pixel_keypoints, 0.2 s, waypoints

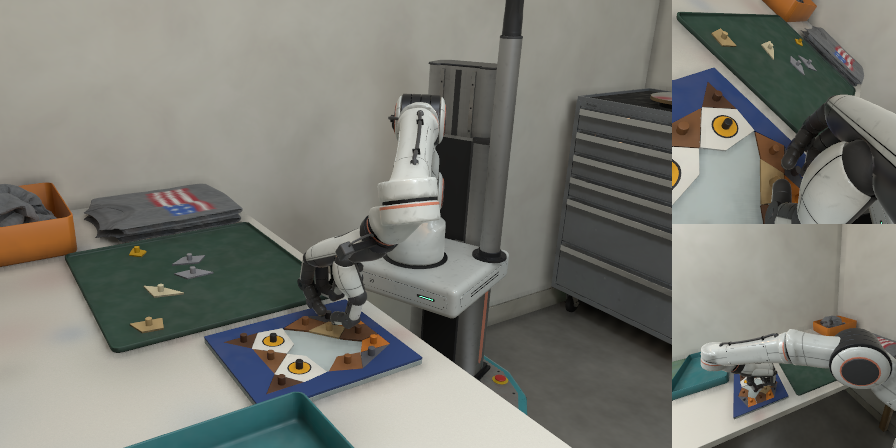R -11 167 1125, -5 92 39, -68 -31 66, 5, tips 24 48 154, 25 86 157, 9 62 98, -14 58 86, -30 56 78. Base. Camera 575, 1 -94 -35

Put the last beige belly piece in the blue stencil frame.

R484537492485634494477627491t500500500i500500500m500501503r500500503l500500502 B500500500
